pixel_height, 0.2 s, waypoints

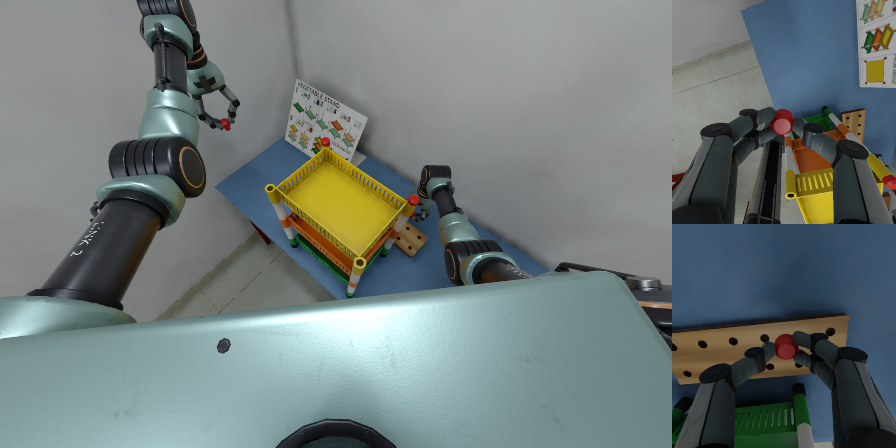R 310 789 448, 0 100 1, 66 1 -75, 17, tips 0 -17 144, 12 17 146, -12 17 145. L -311 428 538, 0 100 -1, 87 0 49, 16, tips 0 17 144, 12 -17 146, -12 -16 145. Base. Camera 901, 0 89 45, 100 0 0

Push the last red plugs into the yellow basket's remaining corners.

R412204135501466499485t500527486i500478491m500478491 L223118475500534500486t500473487i500526487m500524488 B500500500
